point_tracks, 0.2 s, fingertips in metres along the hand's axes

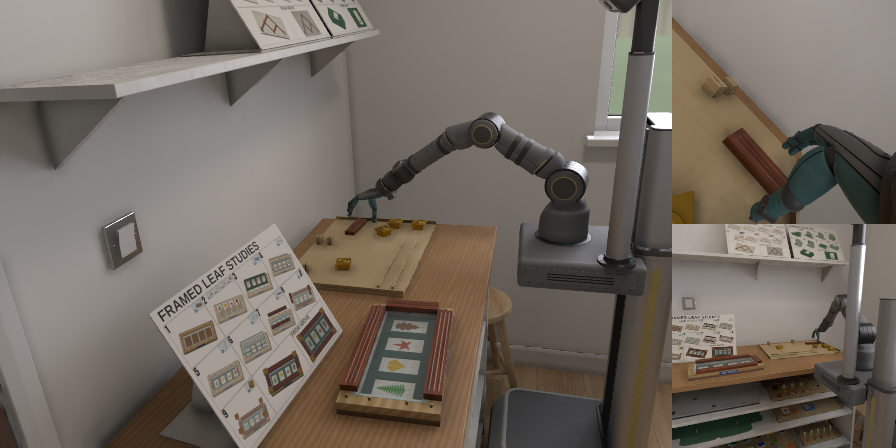R 90 -25 1866, -15 90 42, -93 -27 25, 75, tips 13 -3 105, 18 84 105, 3 84 105. Base. Camera 702, -7 -93 -36
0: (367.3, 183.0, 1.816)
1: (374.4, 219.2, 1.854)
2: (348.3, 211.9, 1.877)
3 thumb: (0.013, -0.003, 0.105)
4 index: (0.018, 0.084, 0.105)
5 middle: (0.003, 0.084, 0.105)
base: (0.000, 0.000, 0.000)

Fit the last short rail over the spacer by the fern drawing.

0: (357.3, 175.7, 1.809)
1: (366.7, 211.0, 1.842)
2: (346.2, 207.9, 1.867)
3 thumb: (0.013, 0.009, 0.105)
4 index: (0.018, 0.072, 0.105)
5 middle: (0.003, 0.072, 0.105)
